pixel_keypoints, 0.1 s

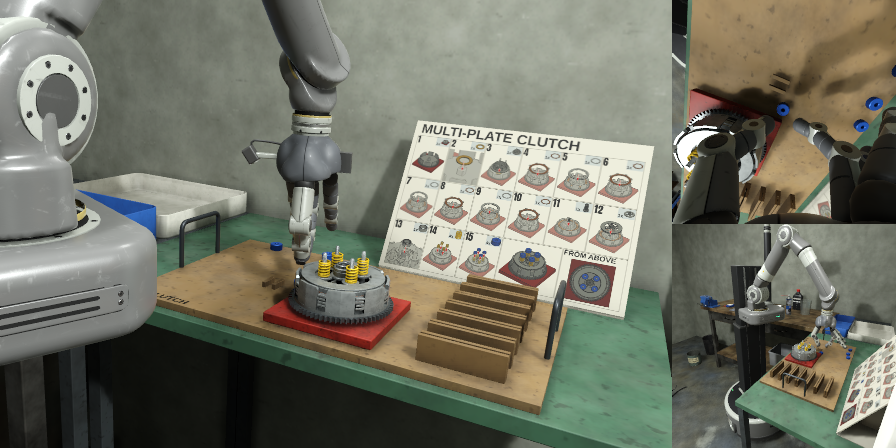R -50 33 959, -7 97 24, 10 -23 97, 24, tips 0 -25 176, 30 124 157, 0 23 178, -30 120 161. Camera 360, 7 -96 -25

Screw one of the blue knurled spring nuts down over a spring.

R472420502465537501470524505t500500500i500501499m500500500r500504497
